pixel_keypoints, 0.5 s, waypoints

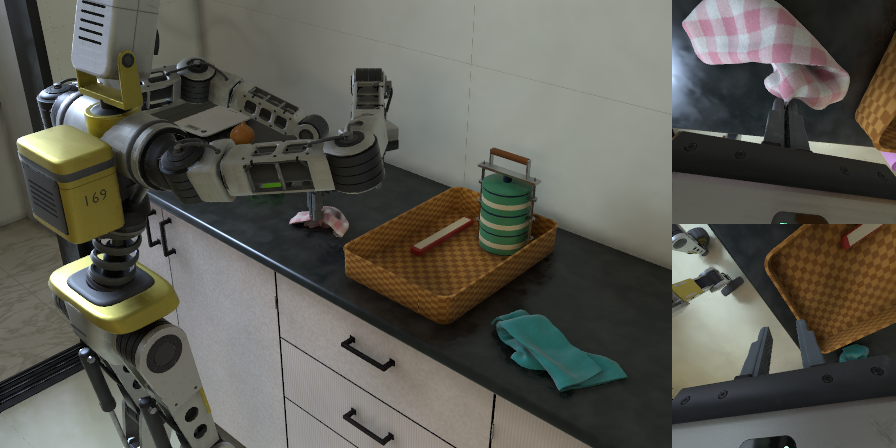R 65 -82 1607, 2 88 48, 91 -22 36, 30. L -48 -23 1857, 2 88 48, 63 36 -69, 3. Base. Camera 962, -2 -87 -48

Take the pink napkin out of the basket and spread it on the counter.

R535360492 L476402497480474498476470495 B500500500
